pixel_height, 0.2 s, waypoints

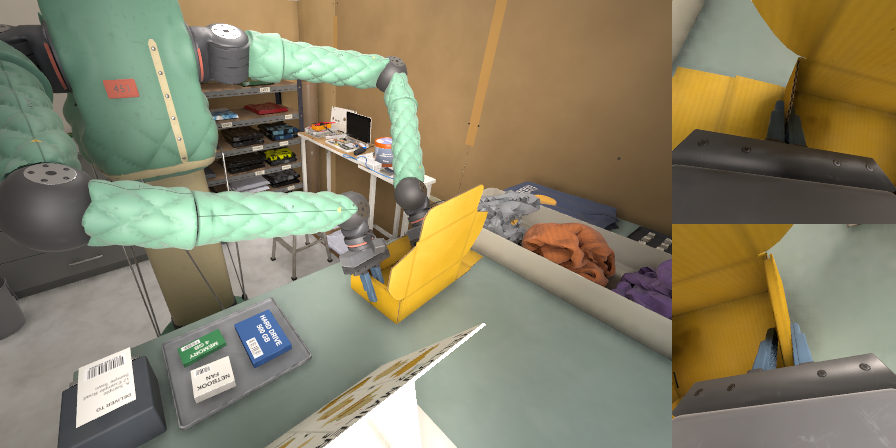R 98 523 551, 31 89 -34, -77 3 -64, 20. L 291 527 671, 41 76 -50, -77 0 -64, 2. Base. Camera 560, 0 51 86, 100 0 0

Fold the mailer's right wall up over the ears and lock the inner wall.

R374295030498500503491 L442263028499500499498 B500500500
